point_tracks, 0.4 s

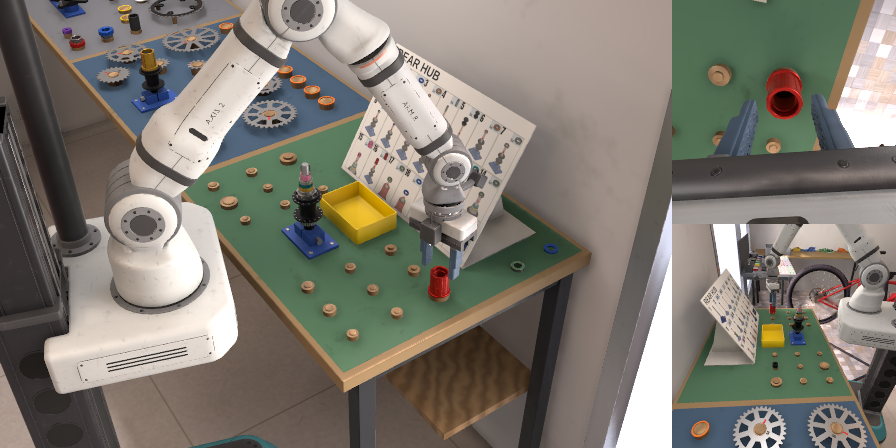R 186 73 1450, 3 79 61, 73 39 -55, 49. Camera 1023, -3 -79 -61
0: (442.6, 209.8, 1.377)
1: (424.1, 255.7, 1.469)
2: (455.0, 272.0, 1.431)

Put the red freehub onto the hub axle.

0: (442.0, 217.1, 1.387)
1: (423.7, 262.3, 1.479)
2: (454.4, 278.5, 1.441)
